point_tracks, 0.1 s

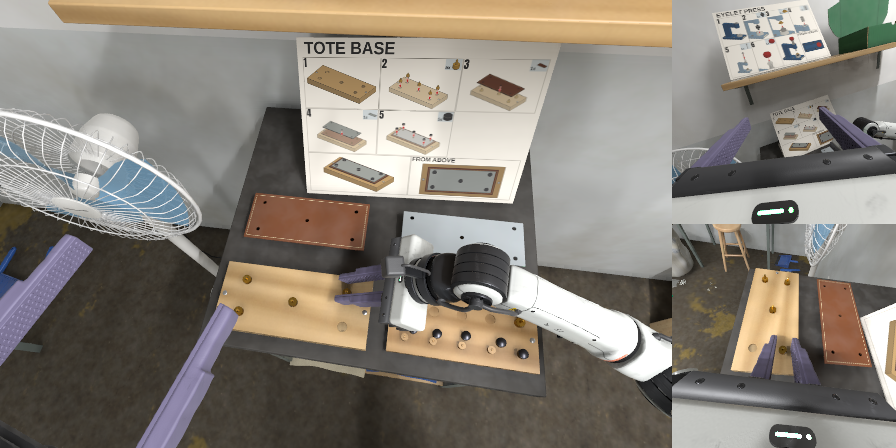R 17 113 646, -61 20 77, 20 -90 40, 27. L -148 49 285, 39 -82 42, 92 36 -16, 128. Base. Camera 691, -8 -42 -90
0: (395.4, 282.6, 0.553)
1: (342.3, 301.2, 0.637)
2: (347.5, 275.3, 0.655)
10: (25.2, 455.0, 0.235)
11: (225.7, 325.3, 0.273)
12: (64.8, 250.5, 0.298)
base: (0.000, 0.000, 0.000)

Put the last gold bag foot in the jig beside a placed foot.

0: (410.9, 279.5, 0.528)
1: (353.6, 299.3, 0.611)
2: (358.7, 272.4, 0.629)
10: (25.3, 455.2, 0.235)
11: (225.8, 325.4, 0.273)
12: (64.9, 250.6, 0.298)
